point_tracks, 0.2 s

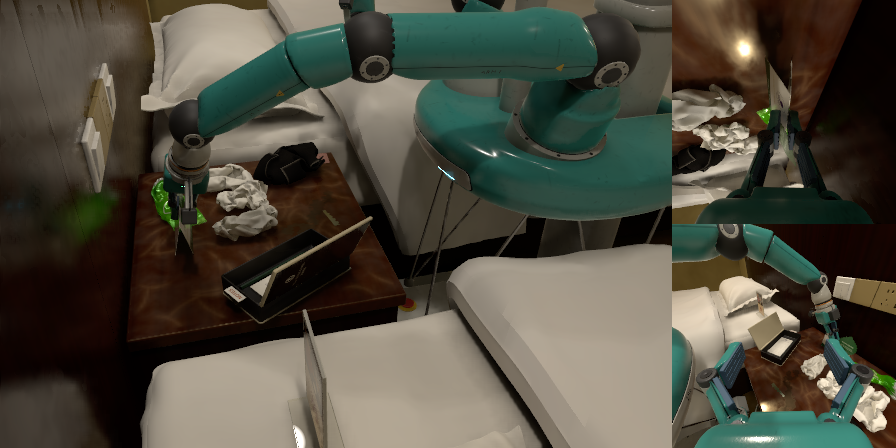R -8 -301 1114, -27 60 -76, -96 -17 21, 96. L -282 -25 1047, -29 54 79, -95 -5 -32, 8. Camera 608, 0 -83 -56
0: (346.5, 45.3, 1.205)
1: (360.0, 71.0, 1.102)
2: (302.4, 64.5, 1.127)
10: (185.8, 169.1, 0.952)
11: (172.1, 209.0, 1.043)
12: (188.1, 209.9, 1.052)

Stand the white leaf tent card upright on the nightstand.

0: (346.7, 45.2, 1.205)
1: (360.2, 70.9, 1.102)
2: (302.6, 64.3, 1.126)
10: (187.0, 177.0, 0.960)
11: (175.3, 216.1, 1.051)
12: (186.6, 216.7, 1.058)
